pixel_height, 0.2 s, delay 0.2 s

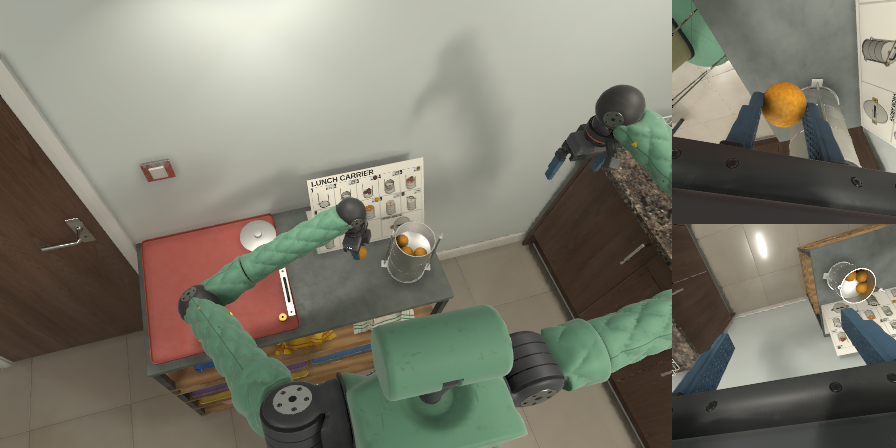R 594 917 699, 0 100 0, -97 0 -23, 110. L 114 1374 712, 18 98 -5, 30 0 95, 41. Base. Camera 1611, 3 86 51, 100 -3 0

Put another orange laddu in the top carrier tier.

R572168694 L385234292500464500498 B500500500
